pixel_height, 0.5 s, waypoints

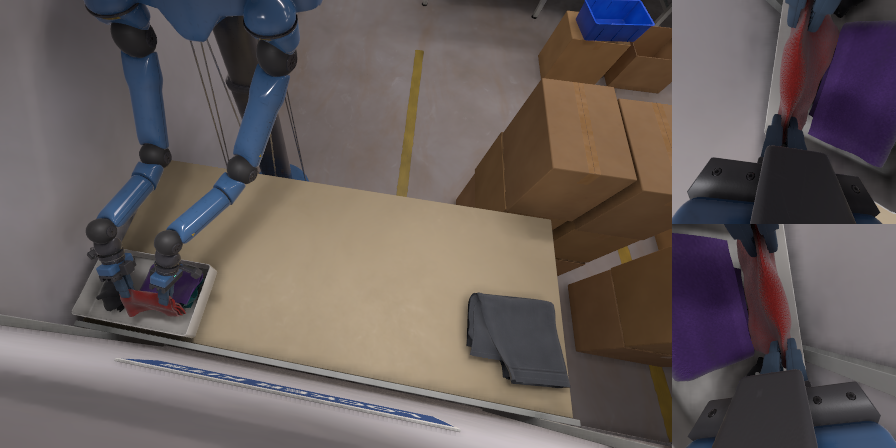R -676 1038 230, 6 77 -64, -14 -63 -77, 11. L -547 1039 207, -28 77 -58, 14 63 76, 10. Base. Camera 1186, 0 91 42, 100 0 0

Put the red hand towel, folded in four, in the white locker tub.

R138274128527500496496 L175281127527500496493 B500500500
